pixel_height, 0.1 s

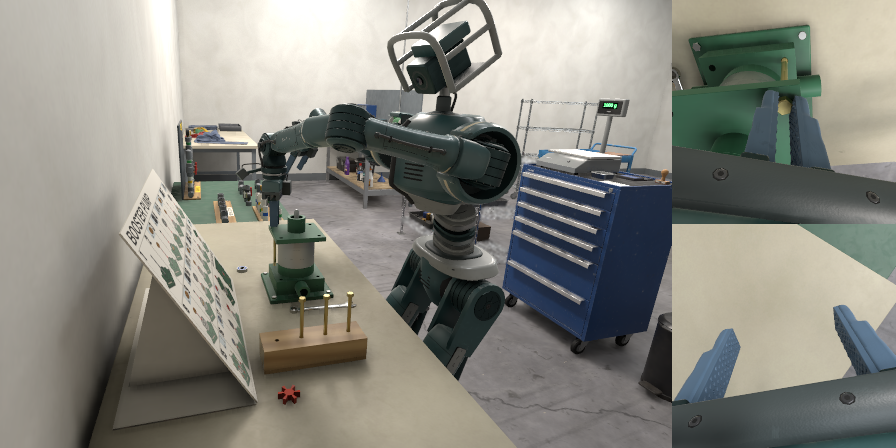R -145 269 1563, -44 87 23, 47 0 88, 79. L -155 343 1125, 1 100 0, 3 0 100, 12. Base. Camera 523, 1 29 96, 100 -4 0

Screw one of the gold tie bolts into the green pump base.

R293167254500500500500 L274220182501553500488
